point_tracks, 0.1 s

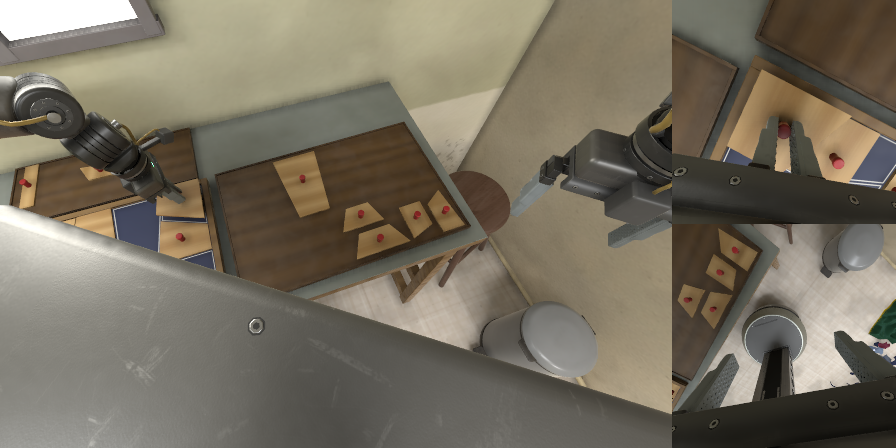R 295 -4 384, -1 46 89, 93 33 -17, 110. L -373 -69 708, 17 35 92, 54 74 -39, 15. Base. Camera 666, 0 -46 -89
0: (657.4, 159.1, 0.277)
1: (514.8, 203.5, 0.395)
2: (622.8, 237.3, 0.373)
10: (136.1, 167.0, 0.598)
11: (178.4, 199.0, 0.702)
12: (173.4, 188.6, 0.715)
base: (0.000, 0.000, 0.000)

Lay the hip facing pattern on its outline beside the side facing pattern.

0: (657.2, 158.7, 0.278)
1: (514.9, 203.1, 0.396)
2: (622.7, 236.9, 0.374)
10: (139.1, 172.2, 0.612)
11: (179.6, 201.9, 0.717)
12: (175.5, 193.3, 0.728)
